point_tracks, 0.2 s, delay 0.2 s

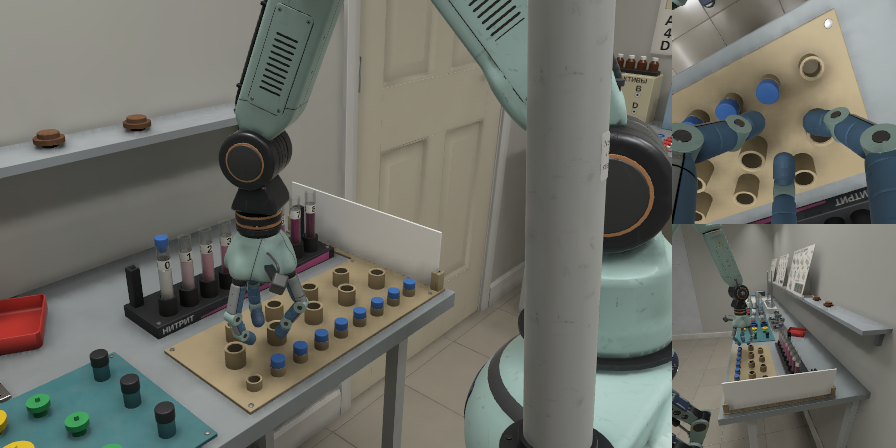R -102 144 868, -1 92 40, -99 -8 14, 33, tips 0 -25 146, 22 12 146, -21 12 147. Base. Camera 546, 1 -92 -40
0: (259.0, 248.5, 0.820)
1: (280.6, 327.7, 0.864)
2: (243.5, 323.9, 0.872)
3: (0.000, -0.025, 0.146)
4: (0.022, 0.012, 0.146)
5: (-0.021, 0.012, 0.147)
base: (0.000, 0.000, 0.000)

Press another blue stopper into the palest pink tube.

0: (274.3, 266.2, 0.814)
1: (295.3, 345.9, 0.856)
2: (257.7, 340.6, 0.867)
5: (-0.021, 0.012, 0.146)
